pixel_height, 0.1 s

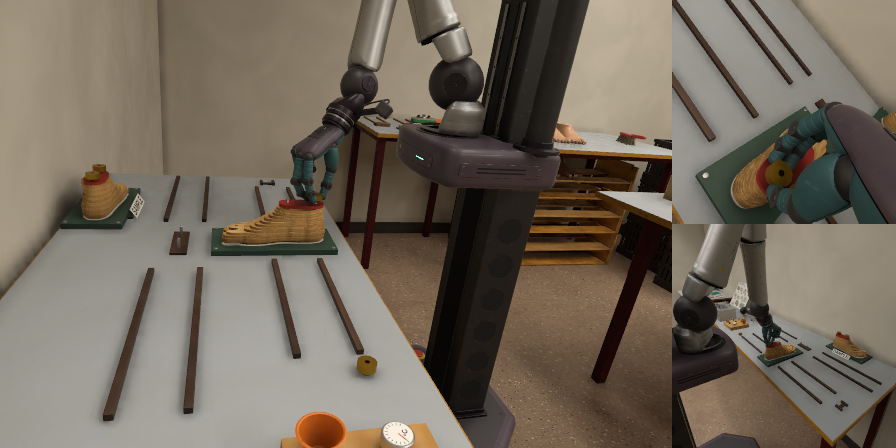R -13 272 869, 5 100 -6, -76 0 -65, 17, tips 12 29 124, 24 60 125, 7 62 124, -10 43 56, -22 41 51. Base. Camera 378, 3 35 93, 100 -10 0

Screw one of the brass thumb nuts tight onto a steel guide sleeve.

R314193107502550502485t506520494i499491496m499492497r500499500l501499501 B500500500
